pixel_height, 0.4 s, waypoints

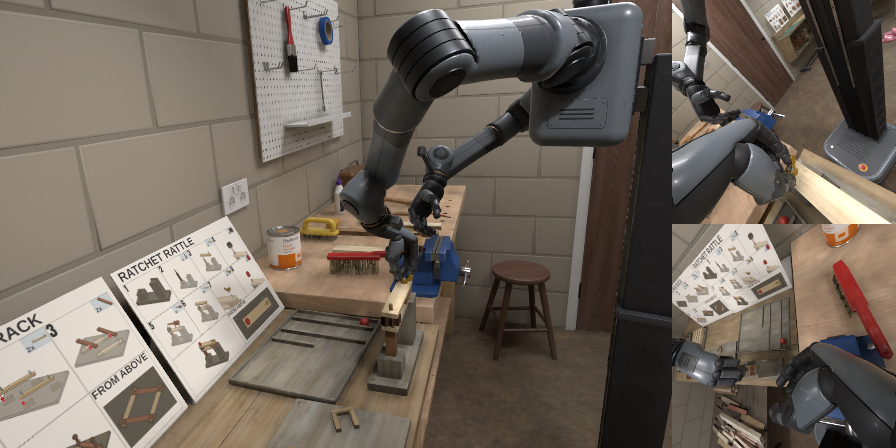R 224 329 1122, 12 29 -95, -67 73 14, 23, tips 17 27 123, 25 67 125, 6 67 124, -14 67 121. L 125 398 943, -1 100 -1, -73 -2 -68, 10, tips 17 -35 123, 25 -64 124, 6 -59 123, -13 -40 64. Base. Camera 538, -1 28 96, 100 5 0

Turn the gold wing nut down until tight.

R429219209500500500499t500501500i500500500m500500500r500501500 L402273141498605499490t500495499i500505499m500501500r500500495 B500500500
